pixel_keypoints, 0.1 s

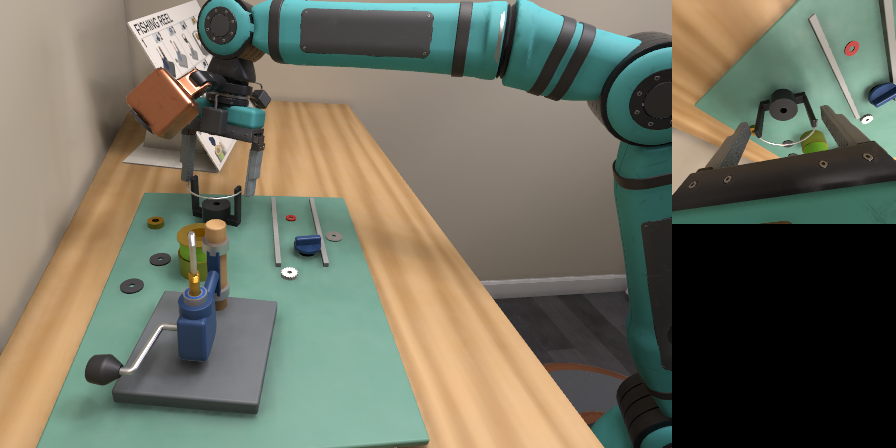R -186 -68 711, -18 94 28, 96 24 -17, 98. Base. Camera 408, 11 -85 -52

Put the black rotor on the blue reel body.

R391346521350445519415470521 B500500500
